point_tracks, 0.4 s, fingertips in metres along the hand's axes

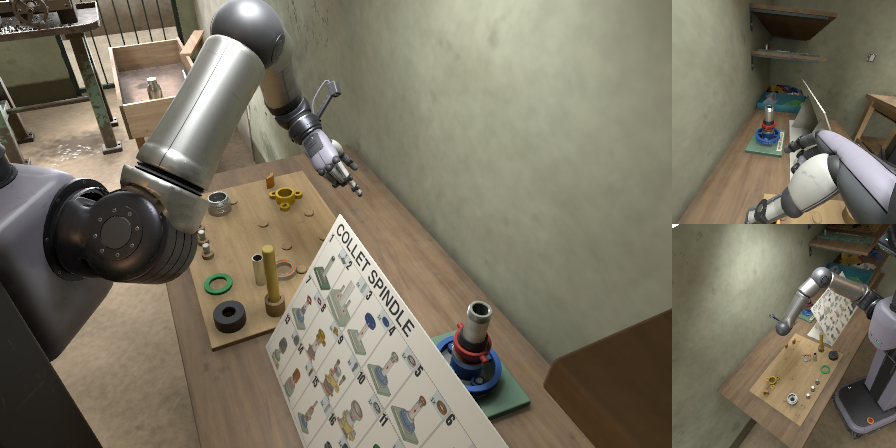R 36 -86 899, 68 55 48, 7 61 -79, 53, tips 13 -5 104, 12 83 105, 6 37 62, -8 34 55. Base. Camera 730, -1 -78 -62
0: (309.0, 136.7, 0.842)
1: (352.6, 167.3, 0.928)
2: (356.4, 188.1, 0.871)
3 thumb: (0.013, -0.005, 0.104)
4 index: (0.012, 0.083, 0.105)
5 middle: (0.006, 0.037, 0.062)
6 ring: (-0.008, 0.034, 0.055)
base: (0.000, 0.000, 0.000)

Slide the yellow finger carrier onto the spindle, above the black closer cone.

0: (302.2, 134.9, 0.837)
1: (347.1, 165.2, 0.924)
2: (350.6, 186.2, 0.866)
base: (-0.012, 0.047, 0.000)
